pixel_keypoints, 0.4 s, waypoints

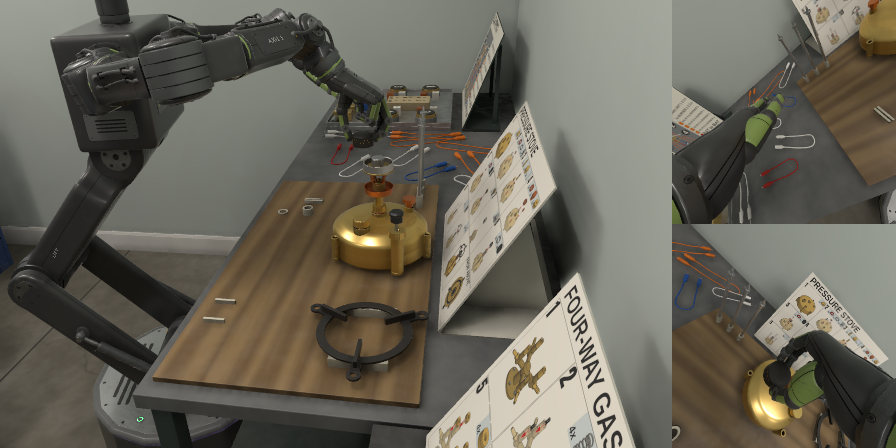R 55 -179 1149, 5 89 46, 100 -4 -4, 36, tips 16 19 124, 24 71 125, 6 70 125, -10 43 56, -22 42 51. L -42 -296 1468, 1 88 47, -98 -8 17, 30, tips 55 -104 74, 27 -144 97, 5 -153 102, -18 -145 97, -40 -123 85. Base. Camera 601, -5 -88 -46

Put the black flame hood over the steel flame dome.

R538261422528359426550358426t501514497i499493498m500494498r500500500l501500500 L482254500474324499491326500t500500500i500501500m500501501l500500500 B500500500
